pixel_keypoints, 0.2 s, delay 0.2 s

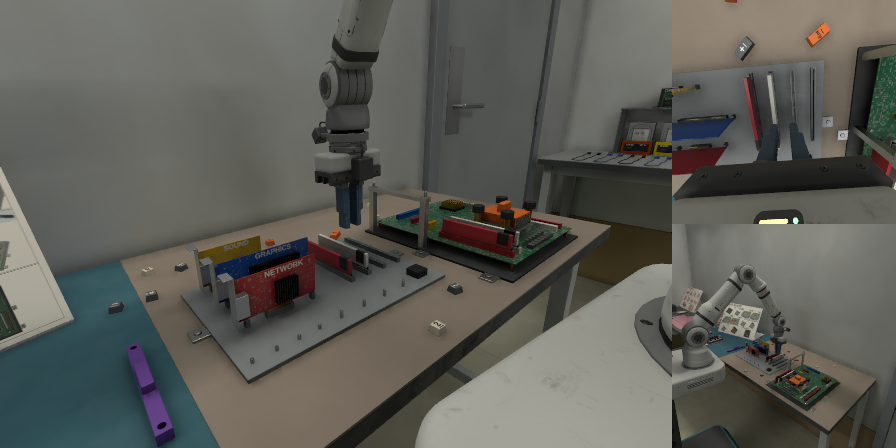R 25 -8 612, 4 95 32, 77 -23 59, 16. Base. Camera 268, -3 -95 -32

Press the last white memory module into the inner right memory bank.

R501401504495504504511498504 B500500500
